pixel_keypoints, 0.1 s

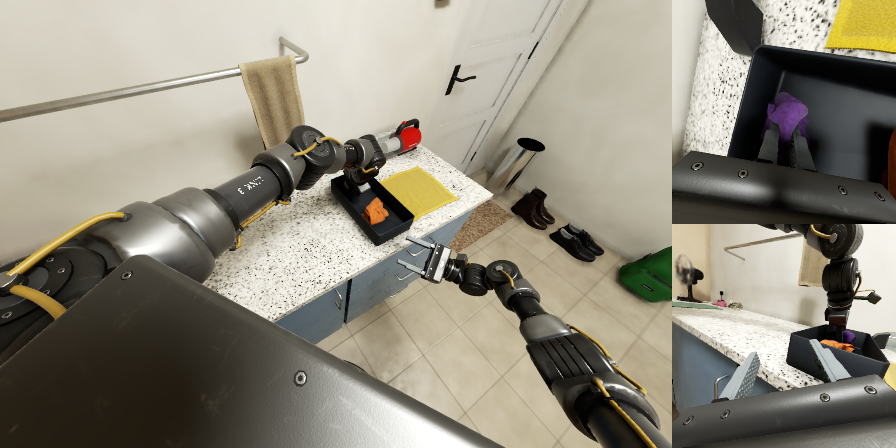R 216 83 697, -90 -39 19, 42 -88 21, 70. L 65 -150 904, -11 11 99, 52 86 -3, 14. Base. Head 25 52. Camera 914, 0 -62 -79

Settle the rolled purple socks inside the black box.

R606562500 L524436496517449497515443495 B500500500 E499500
